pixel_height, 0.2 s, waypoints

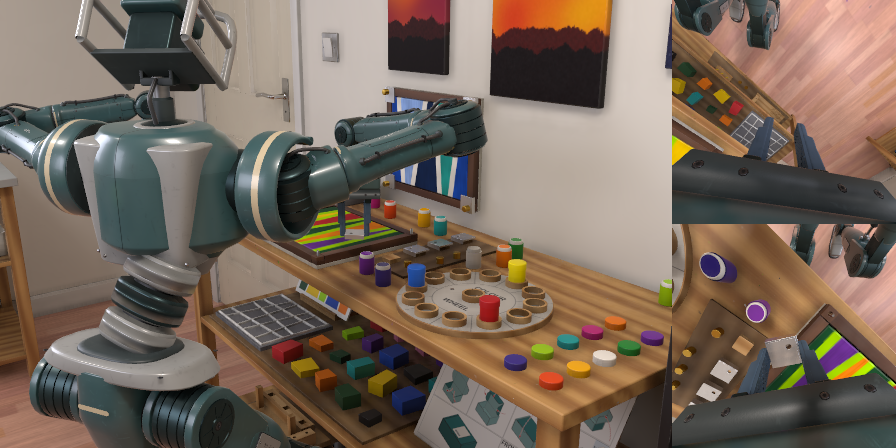R 28 464 1473, 0 100 -1, -100 0 9, 40. L -428 417 1637, 0 100 0, -90 0 44, 30. Base. Camera 541, -1 29 96, 100 3 0

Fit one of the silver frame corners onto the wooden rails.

R342229077500464501491 L157194123 B500500500
